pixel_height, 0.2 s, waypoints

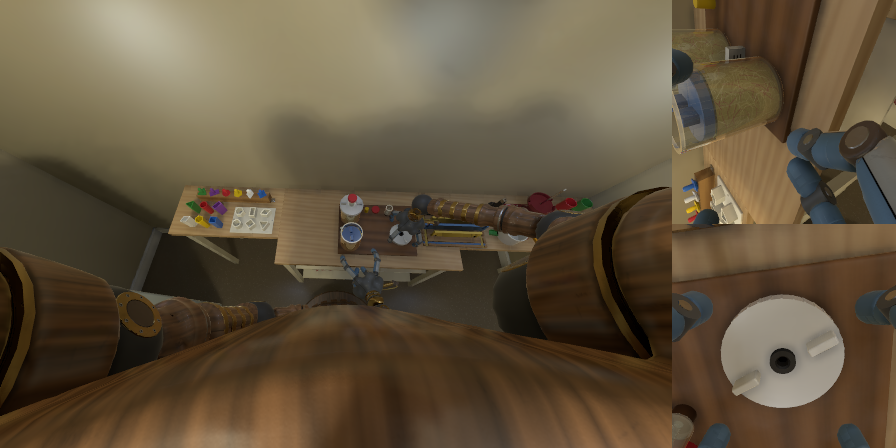R 339 1062 420, 0 100 0, -81 0 -58, 146, tips 0 -83 179, 83 0 179, 0 83 179, -83 0 179. L 108 1024 225, -17 64 75, 79 54 -28, 97, tips 0 17 179, 100 0 179, 0 -100 179, -17 0 179. Camera 1130, 0 92 40, 100 0 0

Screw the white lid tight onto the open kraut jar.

R401231056500500500488t500509500i492500500m500492500r507500500 L359267106t500500500i501500500m500499500r500500500
